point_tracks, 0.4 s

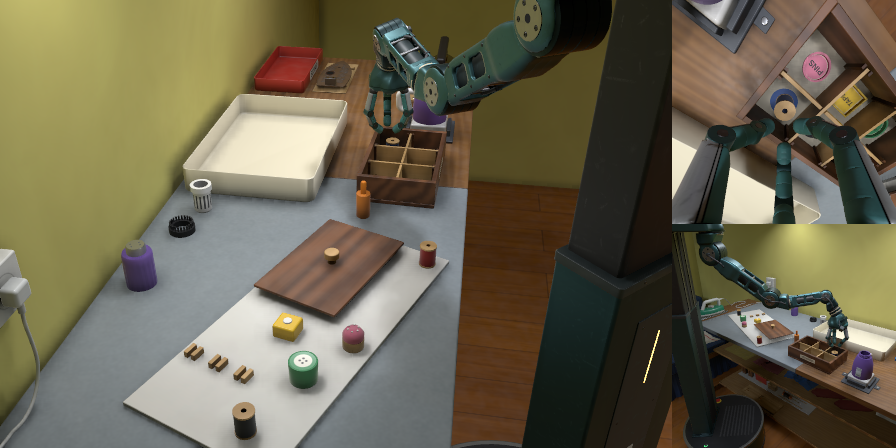R 121 -233 1721, 2 85 53, -2 53 -85, 27, tips 0 -22 152, 19 11 153, -19 11 152. Base. Camera 1616, -1 -85 -53
0: (387.9, 74.7, 1.657)
1: (386.4, 119.5, 1.741)
2: (387.2, 127.8, 1.701)
3: (0.000, -0.022, 0.152)
4: (0.019, 0.011, 0.153)
5: (-0.019, 0.011, 0.152)
base: (0.000, 0.000, 0.000)

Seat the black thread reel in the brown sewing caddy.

0: (353.0, 80.3, 1.621)
1: (351.7, 125.6, 1.706)
2: (354.8, 134.6, 1.665)
4: (0.020, 0.011, 0.153)
5: (-0.020, 0.012, 0.152)
